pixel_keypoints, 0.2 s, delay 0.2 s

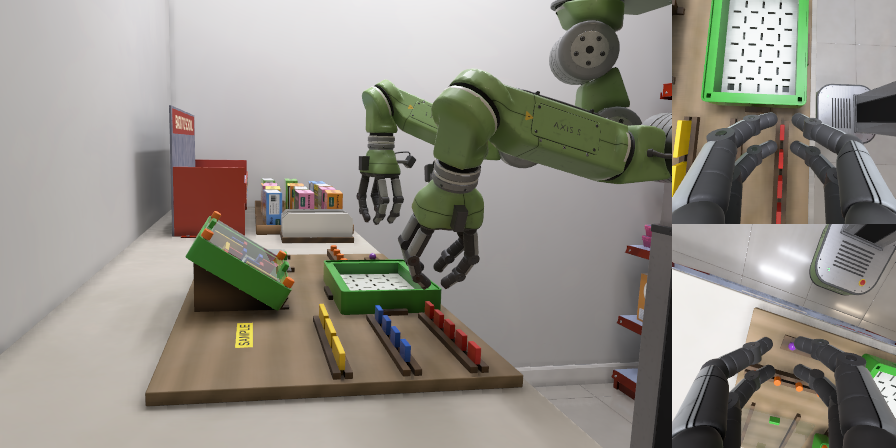R 96 -17 1233, -2 99 15, 48 14 -86, 23, tips 18 -20 147, 18 19 146, -18 19 147, -18 -19 147. L 142 70 807, -9 83 54, 99 0 17, 15, tips 18 16 146, 18 -15 146, -18 -15 147, -18 16 147. Base. Camera 277, 2 -99 -15

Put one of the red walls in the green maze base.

R543407500535485502548489498t500500500i500500500m500501499r500499499 L609470505606573505581574505t500500500i500499500m500500499r500500499 B500500500
